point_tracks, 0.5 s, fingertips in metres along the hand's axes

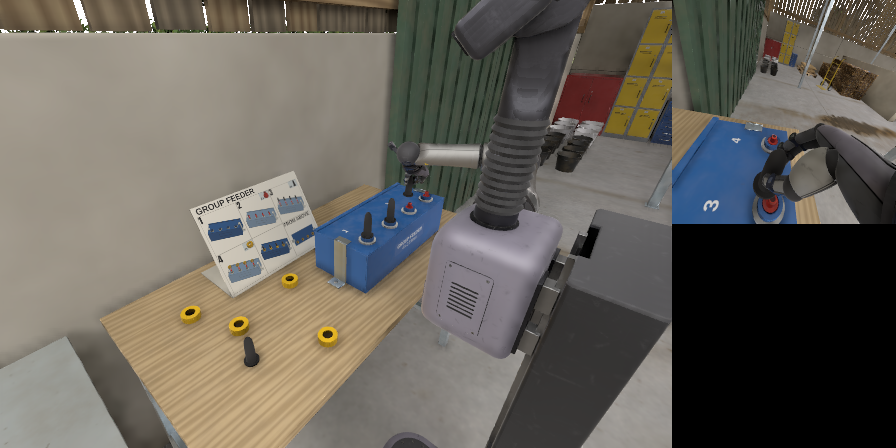R 266 -151 1156, -20 51 84, 92 -20 34, 18, tips 13 21 104, 20 52 105, 6 52 105, -8 34 53. Base. Camera 713, 0 -86 -50
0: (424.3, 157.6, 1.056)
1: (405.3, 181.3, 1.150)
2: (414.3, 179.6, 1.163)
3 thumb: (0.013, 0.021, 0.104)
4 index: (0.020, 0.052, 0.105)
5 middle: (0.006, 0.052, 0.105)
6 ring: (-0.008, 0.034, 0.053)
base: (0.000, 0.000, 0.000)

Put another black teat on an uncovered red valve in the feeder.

0: (425.7, 163.3, 1.046)
1: (409.1, 186.0, 1.145)
2: (414.8, 185.1, 1.151)
3 thumb: (0.014, 0.025, 0.104)
4 index: (0.020, 0.049, 0.105)
5 middle: (0.006, 0.050, 0.104)
6 ring: (-0.008, 0.034, 0.052)
base: (0.000, 0.000, -0.001)
